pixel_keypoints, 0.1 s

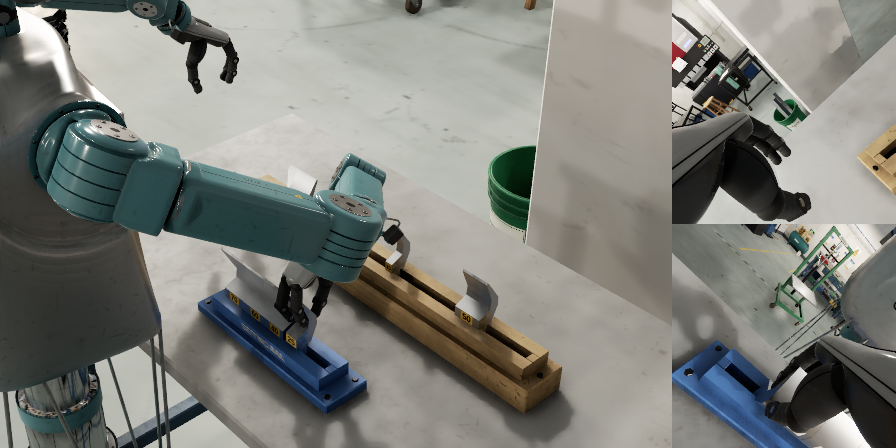R -45 139 1601, -3 82 57, -77 35 -54, 11, tips 15 32 124, 21 57 125, 4 58 125. L -227 -264 1923, 0 82 57, -75 38 -54, 50, tips 15 -14 124, 21 -79 125, 4 -79 125. Base. Camera 1111, -1 -82 -57

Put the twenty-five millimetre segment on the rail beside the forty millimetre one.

R469538502473628500462635504t502518494i499487495m500495498 L372195500t500500500i500500500m500500500 B500500500
